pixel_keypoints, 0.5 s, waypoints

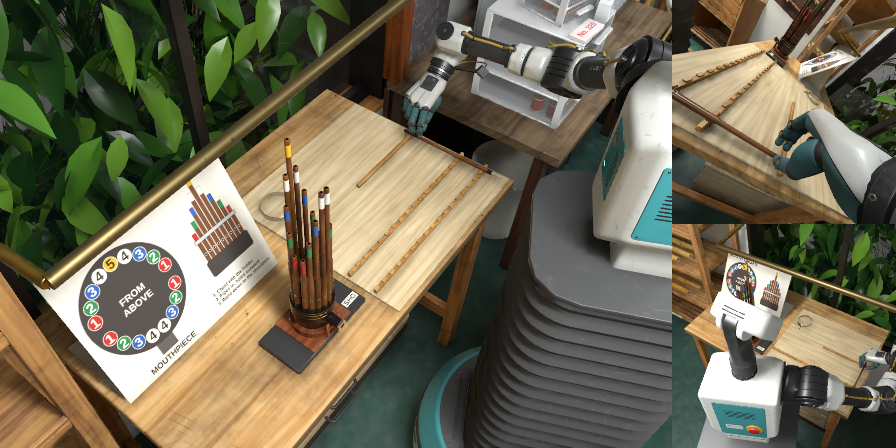R 218 -244 1637, -14 77 62, -60 44 -67, 13, tips 15 33 125, 24 61 126, 6 61 126, -10 40 66, -21 39 59. Base. Camera 1136, 0 -65 -76

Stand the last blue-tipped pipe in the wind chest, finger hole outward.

R592306509584364507579370510t500500500i500500500m500500500r500500500l500500500 B501500499
